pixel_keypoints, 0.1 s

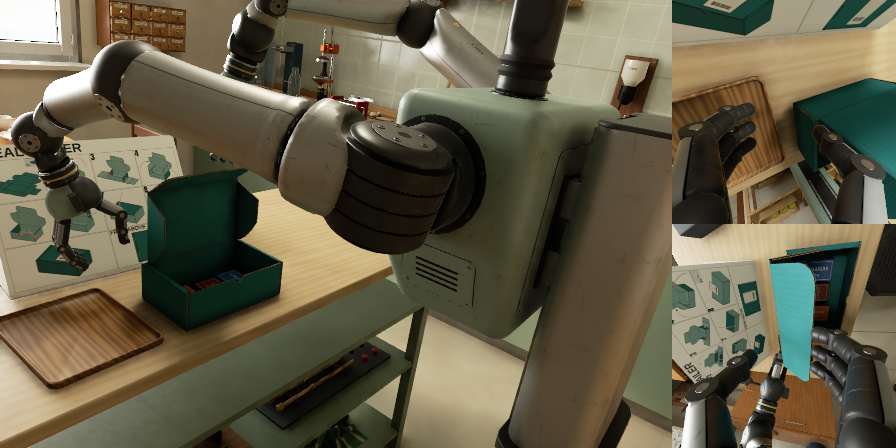R -245 -156 1022, -40 86 31, 70 51 -51, 62, tips 0 -40 145, 23 39 147, 0 39 147, -23 39 146. L -448 46 979, 22 83 52, 80 -46 40, 66, tips 0 43 144, 23 -41 146, 0 -41 147, -23 -41 146. Base. Camera 1380, 12 -93 -35

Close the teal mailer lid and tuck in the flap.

R397297501364368502390396500t500500500i500500500m500500500r500500500 L237455501289518502242552500t500500500i500499500m500500500r500500500 B500500500
